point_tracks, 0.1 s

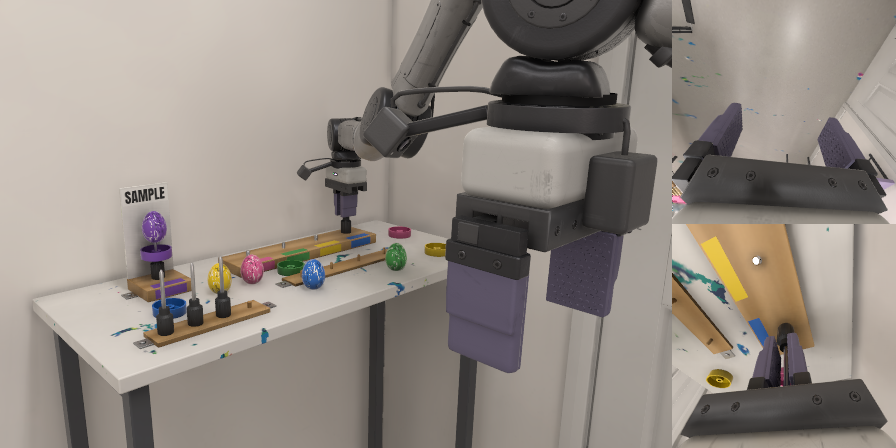R 22 -31 1392, 0 97 25, -54 -21 81, 13. L 114 49 344, -1 97 25, 73 -16 67, 94. Base. Camera 396, 0 -97 -25
0: (344.7, 157.2, 1.362)
1: (348.6, 210.7, 1.379)
2: (340.6, 208.0, 1.405)
10: (557.2, 94.2, 0.314)
11: (581.5, 286.7, 0.382)
12: (478.1, 339.5, 0.307)
base: (0.000, 0.000, 0.000)

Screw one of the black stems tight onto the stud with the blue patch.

0: (344.6, 156.8, 1.363)
1: (349.5, 210.5, 1.377)
2: (339.6, 207.2, 1.409)
10: (556.9, 94.5, 0.315)
11: (581.2, 286.5, 0.383)
12: (477.9, 339.4, 0.307)
base: (0.000, 0.000, -0.001)
